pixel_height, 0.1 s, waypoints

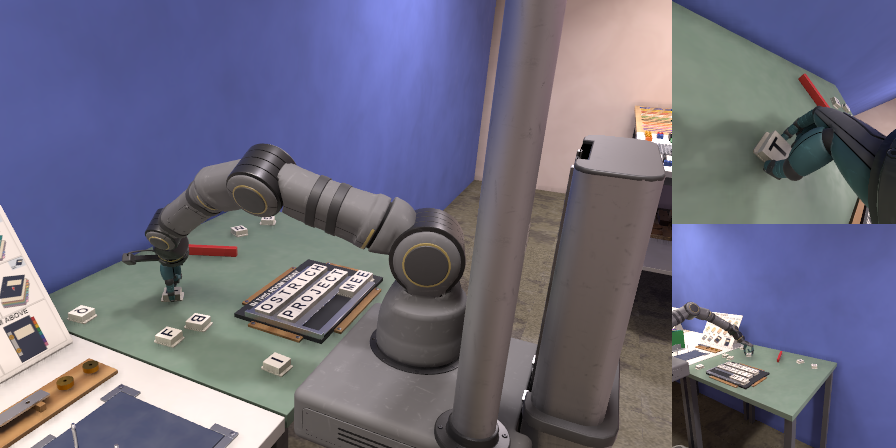R -339 571 1063, -1 100 0, -16 0 99, 19, tips 13 17 104, 13 60 105, 5 36 61. Base. Camera 587, 1 35 93, 100 -3 0

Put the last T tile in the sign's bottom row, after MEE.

R174281036500501499485t503527491i504474491m500500498 B500501500
